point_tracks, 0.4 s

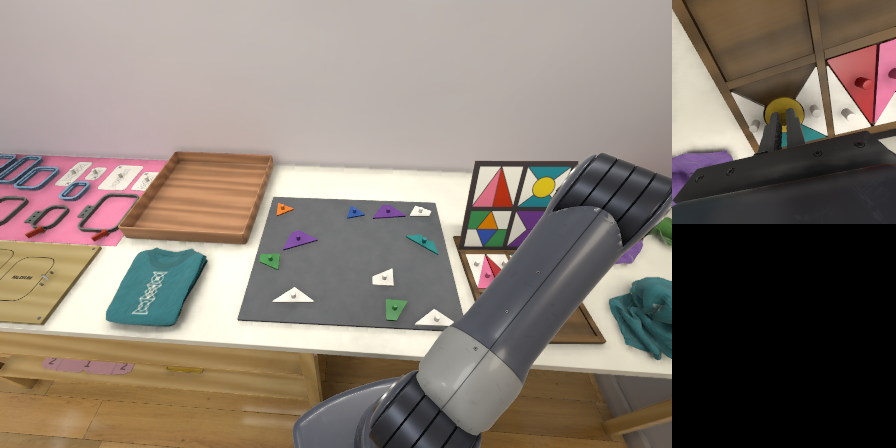R 537 115 800, 0 68 73, -100 0 1, 10. Base. Camera 690, 0 -69 -73
0: (564.6, 237.3, 0.712)
1: (545.3, 267.0, 0.800)
2: (533.9, 267.0, 0.800)
base: (0.000, 0.000, 0.000)

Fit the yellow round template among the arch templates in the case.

0: (564.4, 237.1, 0.712)
1: (548.0, 266.8, 0.800)
2: (530.9, 266.8, 0.800)
